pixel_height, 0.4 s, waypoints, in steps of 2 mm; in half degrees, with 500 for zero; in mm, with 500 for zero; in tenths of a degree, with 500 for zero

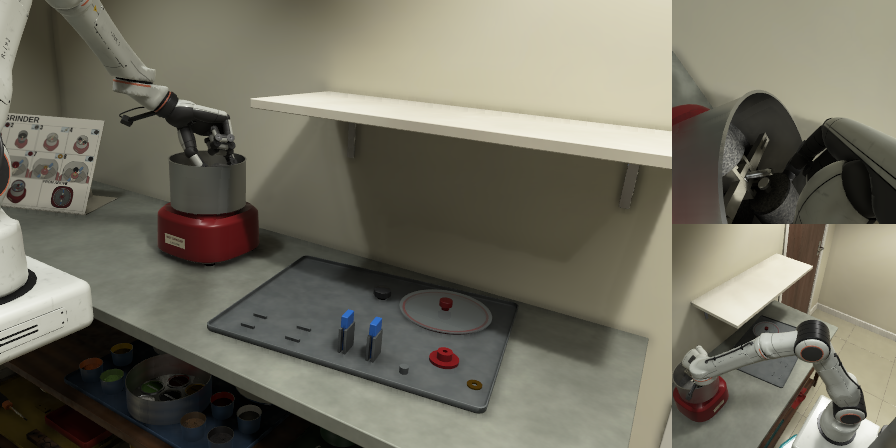R -268 336 1343, 47 86 -20, 54 -10 84, 35, tips 21 28 177, 22 103 178, 9 64 89, -14 61 80, -31 59 73. Base. Camera 1355, 2 32 95, 100 -5 0

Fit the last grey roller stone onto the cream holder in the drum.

R220175504500500500485t500509498i501492499m500500500r499500499l501500501 B500500500
